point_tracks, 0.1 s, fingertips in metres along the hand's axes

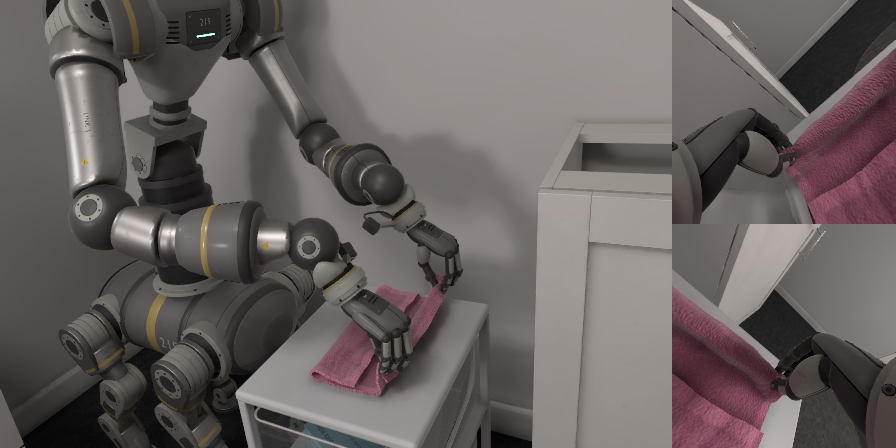R 78 194 778, 11 92 37, 87 9 -49, 4, tips 13 31 105, 18 46 106, 3 47 105, -11 41 102, -23 42 92. L 182 106 964, 12 92 38, -87 -9 49, 1, tips 13 -34 103, 17 -48 105, 3 -47 105, -11 -43 103, -23 -45 92. Camera 1152, -12 -92 -37
0: (383.2, 284.7, 0.734)
1: (382.4, 357.0, 0.784)
2: (397.6, 360.5, 0.772)
3 thumb: (0.013, 0.031, 0.105)
4 index: (0.018, 0.046, 0.106)
5 middle: (0.003, 0.047, 0.105)
6 ring: (-0.011, 0.041, 0.102)
7 little: (-0.023, 0.042, 0.092)
10: (434.7, 220.4, 0.919)
11: (432.4, 282.1, 0.969)
12: (443.8, 283.8, 0.959)
13 thumb: (0.013, -0.034, 0.103)
14 index: (0.017, -0.048, 0.105)
15 middle: (0.003, -0.047, 0.105)
16 ring: (-0.011, -0.043, 0.103)
17 little: (-0.023, -0.045, 0.092)

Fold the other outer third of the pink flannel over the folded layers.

0: (367.8, 276.3, 0.740)
1: (368.9, 348.7, 0.789)
2: (382.0, 351.7, 0.779)
3 thumb: (0.013, 0.032, 0.104)
4 index: (0.018, 0.044, 0.105)
5 middle: (0.003, 0.046, 0.104)
7 little: (-0.023, 0.043, 0.092)
10: (422.1, 214.1, 0.925)
11: (420.7, 275.7, 0.975)
12: (431.4, 277.2, 0.965)
13 thumb: (0.014, -0.040, 0.100)
14 index: (0.017, -0.043, 0.103)
15 middle: (0.003, -0.045, 0.104)
